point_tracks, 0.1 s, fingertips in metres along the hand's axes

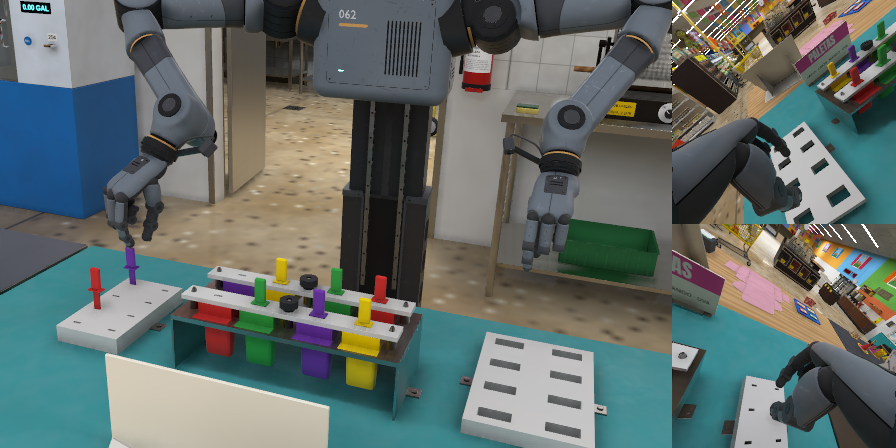R -338 20 1174, -5 94 34, -70 21 -68, 10, tips 17 28 124, 25 64 125, 6 44 74, -13 40 67. L 321 52 1113, -4 94 34, 32 -31 89, 26, tips 17 -17 123, 26 -76 125, 6 -43 74, -13 -40 67. Base. Camera 622, 4 -94 -35
0: (131.6, 166.1, 1.133)
1: (143.3, 232.6, 1.184)
2: (127.6, 236.5, 1.164)
3 thumb: (0.017, 0.028, 0.124)
4 index: (0.025, 0.064, 0.125)
5 middle: (0.006, 0.044, 0.074)
6 ring: (-0.013, 0.040, 0.067)
10: (545.1, 183.7, 1.071)
11: (535.3, 250.2, 1.133)
12: (533.5, 260.5, 1.092)
13 thumb: (0.017, -0.017, 0.123)
14 index: (0.026, -0.076, 0.125)
15 middle: (0.006, -0.043, 0.074)
16 ring: (-0.013, -0.040, 0.067)
base: (0.000, 0.000, 0.000)

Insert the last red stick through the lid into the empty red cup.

0: (105.8, 171.3, 1.145)
1: (118.6, 236.8, 1.196)
2: (102.8, 240.8, 1.176)
3 thumb: (0.017, 0.027, 0.124)
4 index: (0.025, 0.065, 0.125)
10: (545.4, 184.0, 1.071)
11: (535.6, 250.4, 1.133)
12: (533.7, 260.8, 1.091)
15 middle: (0.006, -0.044, 0.074)
